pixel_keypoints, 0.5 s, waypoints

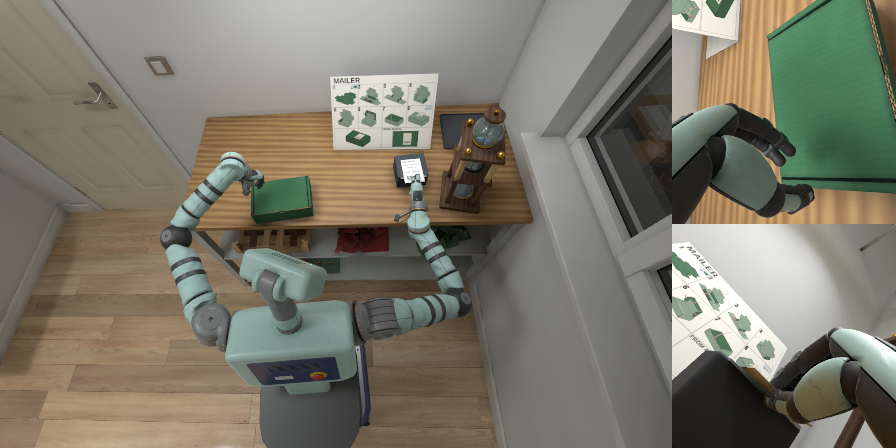R 300 -169 1281, 10 -56 82, -3 -83 -56, 0, tips 13 36 103, 16 45 105, 4 46 105. L -310 -134 1248, -30 50 81, -66 50 -56, 29, tips 13 -19 104, 18 -60 105, 4 -61 105. Base. Camera 2001, -8 -47 -88

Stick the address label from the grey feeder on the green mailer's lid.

R582455462578436466578428466t502512495i500490496m500494497 L421415500411451497423440503t500501501i500500500m500500500 B500500501
